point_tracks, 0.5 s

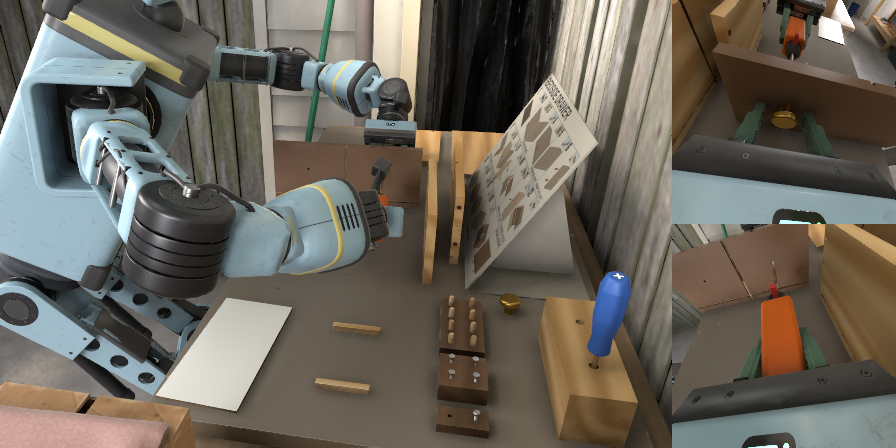R 67 -5 1017, 16 1 99, 99 7 -16, 42. L 105 -114 1203, -15 84 -52, -98 -8 16, 52. Base. Camera 551, 0 -89 -46
0: (365.8, 219.1, 0.898)
1: (355.5, 219.1, 1.022)
2: (390.0, 221.5, 1.012)
10: (390.4, 126.2, 1.266)
11: (367.6, 167.8, 1.209)
12: (401.8, 170.0, 1.198)
base: (0.000, 0.000, 0.000)

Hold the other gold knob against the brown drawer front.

0: (366.2, 194.1, 0.878)
1: (358.4, 197.2, 1.000)
2: (388.0, 199.1, 0.992)
10: (390.4, 123.3, 1.268)
11: (367.8, 164.8, 1.211)
12: (402.0, 166.9, 1.200)
